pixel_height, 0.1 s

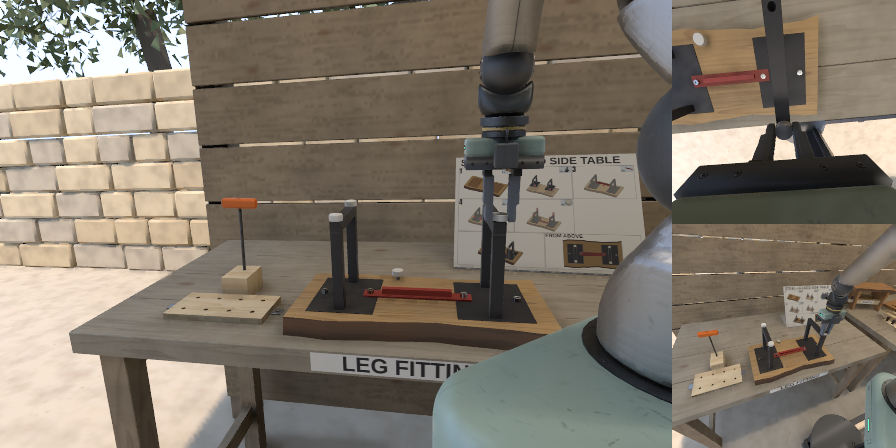R 257 144 661, 0 100 0, 98 0 -22, 23. Camera 355, -1 22 98, 100 4 0

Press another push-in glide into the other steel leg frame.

R499219202500500500477
